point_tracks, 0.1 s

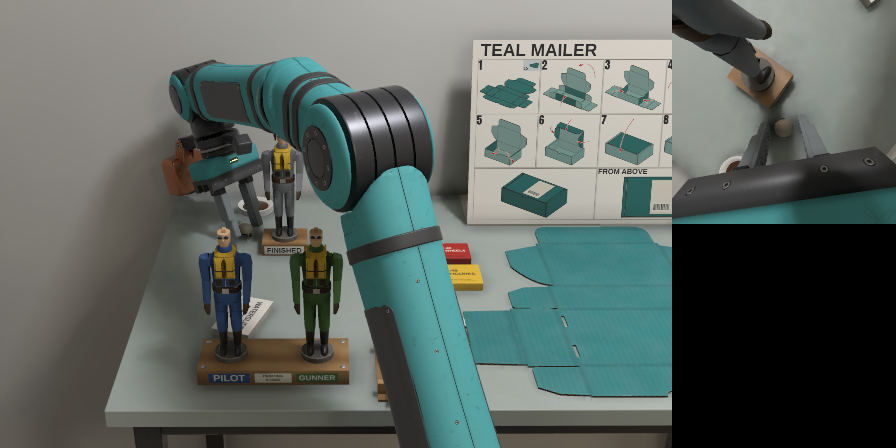R -148 1 1497, 28 94 21, -66 35 -67, 39. Base. Camera 718, 0 -89 -46
0: (220.7, 152.9, 1.472)
1: (256.6, 217.2, 1.517)
2: (230.3, 229.9, 1.478)
base: (0.000, 0.000, 0.000)

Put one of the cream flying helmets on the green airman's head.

0: (220.7, 152.9, 1.473)
1: (248.1, 221.3, 1.504)
2: (239.1, 225.6, 1.491)
